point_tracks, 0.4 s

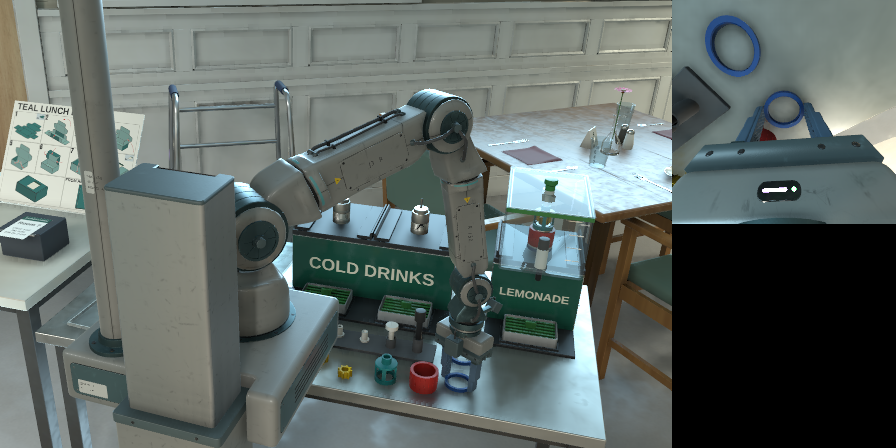R 257 321 1481, -3 91 42, 70 32 -63, 56. Base. Camera 1620, 3 -91 -42
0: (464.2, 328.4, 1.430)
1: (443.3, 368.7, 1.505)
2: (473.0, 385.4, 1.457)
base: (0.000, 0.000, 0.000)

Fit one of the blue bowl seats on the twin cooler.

0: (466.3, 307.6, 1.426)
1: (447.0, 350.1, 1.498)
2: (473.2, 363.9, 1.457)
